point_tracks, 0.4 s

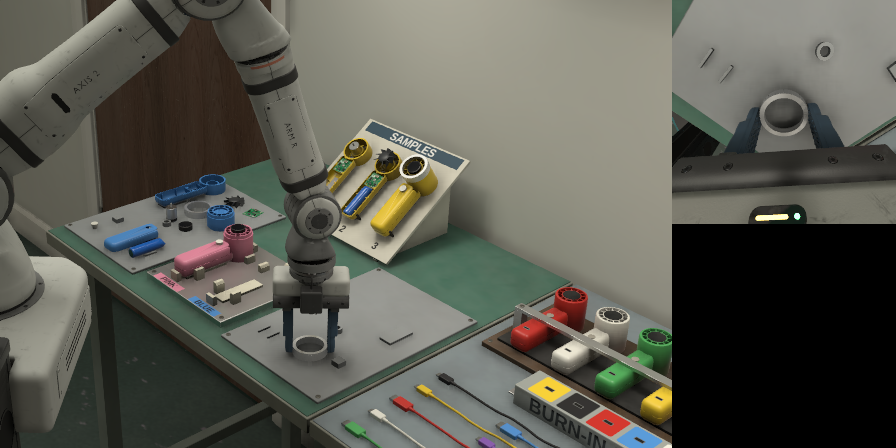R -39 178 1684, -3 89 45, 100 1 4, 51. Base. Camera 942, 2 -89 -45
0: (310.4, 272.1, 1.630)
1: (285.3, 341.4, 1.683)
2: (332.8, 341.7, 1.686)
base: (0.000, 0.000, 0.000)

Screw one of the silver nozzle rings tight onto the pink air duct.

0: (299.9, 245.7, 1.649)
1: (276.9, 317.8, 1.695)
2: (320.8, 312.6, 1.712)
